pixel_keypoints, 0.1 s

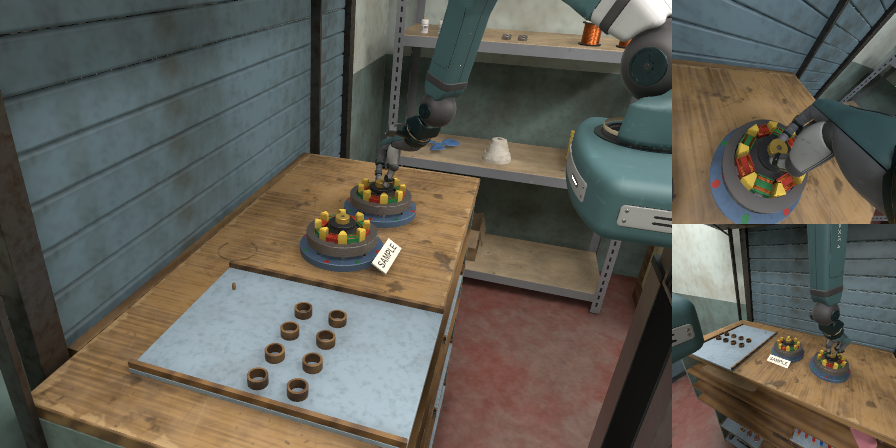R 111 -104 1272, -25 89 38, -29 -44 85, 10, tips 13 30 124, 17 65 124, 6 46 63. Base. Camera 571, 3 -89 -46

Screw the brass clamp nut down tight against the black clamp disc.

R560362500547436504544431497t507525490i503477491m500500499 B500500500
